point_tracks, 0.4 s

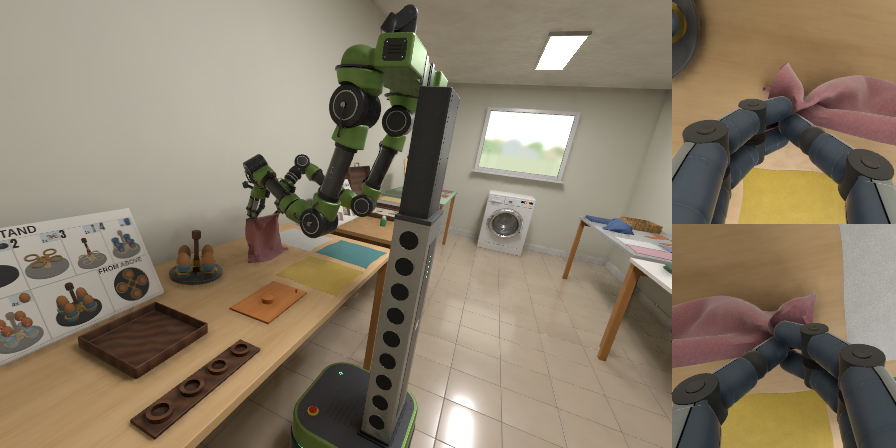R -260 -68 1501, -30 89 34, 50 -16 85, 0, tips 0 -6 145, 12 2 147, -12 3 147. L -343 -33 1339, -31 89 34, 38 -21 90, 0, tips 0 5 145, 12 -3 147, -12 -3 147. Base. Camera 1381, 11 -96 -26
0: (286.1, 185.0, 1.460)
1: (278.4, 208.9, 1.492)
2: (281.1, 208.4, 1.509)
3: (0.000, -0.006, 0.145)
4: (0.012, 0.002, 0.147)
5: (-0.012, 0.003, 0.147)
10: (260.0, 188.8, 1.298)
11: (254.9, 214.7, 1.348)
12: (252.0, 215.6, 1.330)
13: (0.000, 0.005, 0.145)
14: (0.012, -0.003, 0.147)
15: (-0.012, -0.003, 0.147)
base: (0.000, 0.000, 0.000)

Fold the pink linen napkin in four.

0: (278.7, 189.3, 1.482)
1: (272.5, 213.4, 1.512)
2: (275.3, 212.9, 1.529)
3: (0.000, 0.018, 0.131)
4: (0.012, -0.017, 0.136)
5: (-0.012, -0.017, 0.136)
10: (251.8, 193.6, 1.322)
11: (248.7, 219.6, 1.369)
12: (245.8, 220.6, 1.351)
13: (0.000, -0.019, 0.130)
14: (0.012, 0.018, 0.135)
15: (-0.012, 0.017, 0.135)
